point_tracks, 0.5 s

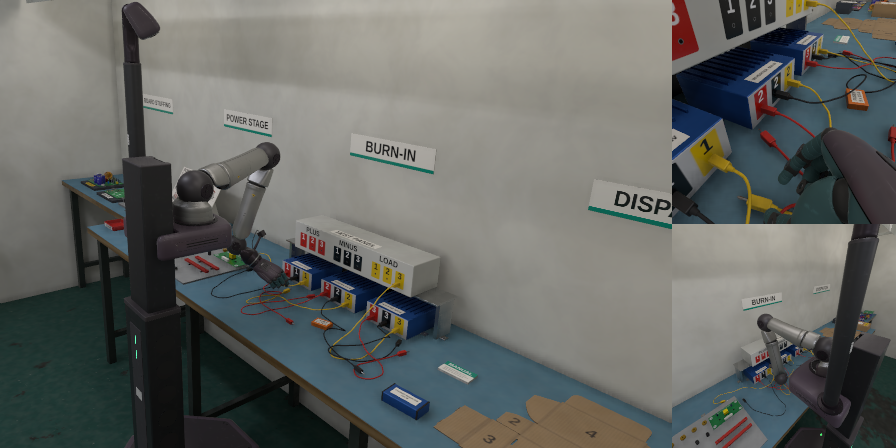R -210 229 2062, 31 66 68, 79 22 -57, 15, tips 15 26 124, 15 68 125, 7 44 74, -10 41 66, -21 39 60. Base. Camera 887, 5 -95 -29
0: (268.8, 263.1, 1.980)
1: (277.6, 280.7, 2.071)
2: (284.1, 283.2, 2.052)
3: (0.015, 0.026, 0.124)
4: (0.015, 0.068, 0.125)
5: (0.007, 0.044, 0.074)
6: (-0.010, 0.041, 0.066)
7: (-0.021, 0.039, 0.060)
base: (0.000, 0.000, 0.000)

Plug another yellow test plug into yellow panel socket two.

0: (272.9, 270.5, 2.005)
1: (282.5, 288.2, 2.093)
2: (286.3, 289.6, 2.082)
3: (0.016, 0.035, 0.123)
4: (0.016, 0.061, 0.123)
5: (0.007, 0.043, 0.074)
6: (-0.010, 0.041, 0.065)
7: (-0.021, 0.039, 0.059)
